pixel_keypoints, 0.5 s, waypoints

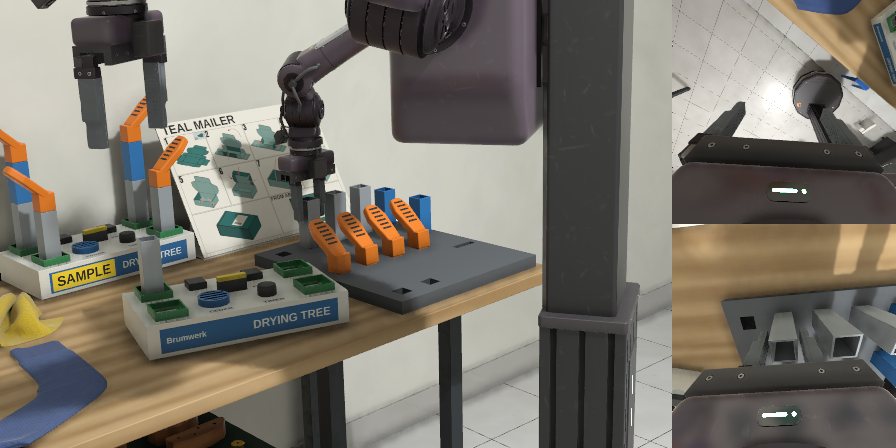R -54 -24 2077, 5 96 26, 75 -21 63, 43. L -225 -106 1122, 5 96 26, 36 -26 90, 110. Base. Camera 616, -4 -96 -26

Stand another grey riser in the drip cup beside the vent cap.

R469394499468483506477479494 L283187500 B500500500
